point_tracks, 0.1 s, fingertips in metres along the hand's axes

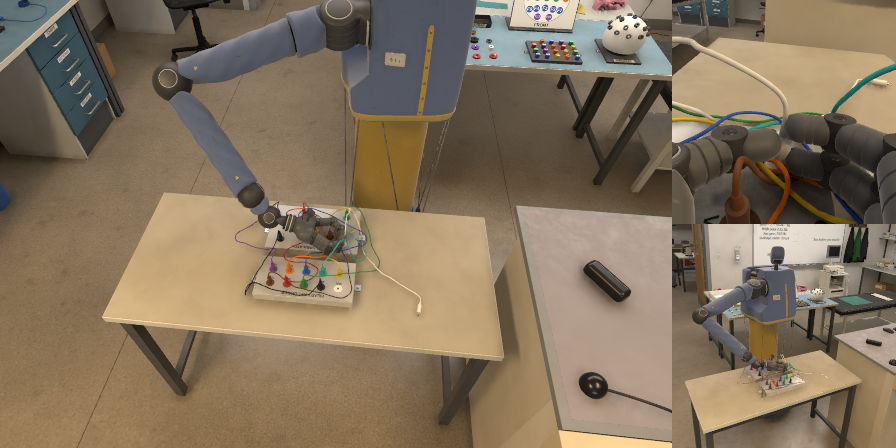R 29 51 1506, 95 28 15, -12 73 -67, 2, tips 0 -13 160, 15 10 159, -15 12 163. Base. Camera 1249, 0 -64 -77
0: (309.7, 228.2, 1.488)
1: (343.8, 235.6, 1.513)
2: (343.1, 240.5, 1.498)
3 thumb: (0.000, -0.013, 0.160)
4 index: (0.015, 0.010, 0.159)
5 middle: (-0.015, 0.012, 0.163)
base: (0.000, 0.000, 0.000)

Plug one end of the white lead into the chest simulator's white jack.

0: (308.4, 229.2, 1.492)
1: (342.3, 236.9, 1.517)
2: (341.7, 241.4, 1.504)
3 thumb: (0.000, 0.011, 0.141)
4 index: (0.015, -0.008, 0.148)
5 middle: (-0.015, -0.011, 0.147)
